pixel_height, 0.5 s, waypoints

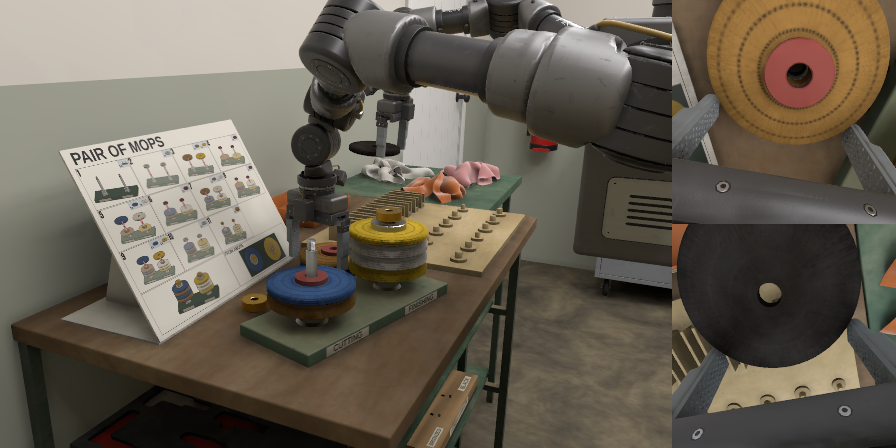R 137 240 1481, -6 100 6, 51 -2 86, 107. L -33 368 1043, 0 100 0, 75 0 -67, 110. Camera 405, 0 28 96, 100 0 0

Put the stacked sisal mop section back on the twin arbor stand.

R390147165500500500490 L316256036500500500458
